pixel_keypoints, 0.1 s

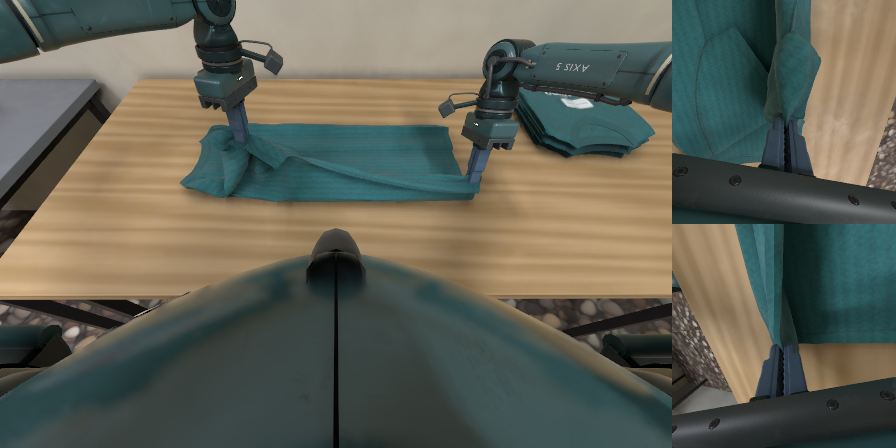R 294 -102 549, 0 84 55, -1 -55 84, 3. L -189 -180 513, -4 65 76, -26 72 -64, 3. Base. Head 0 57. Camera 1277, 0 -54 -84

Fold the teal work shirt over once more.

R649340521635431514632427504 L395272548408369541411364533 E500499
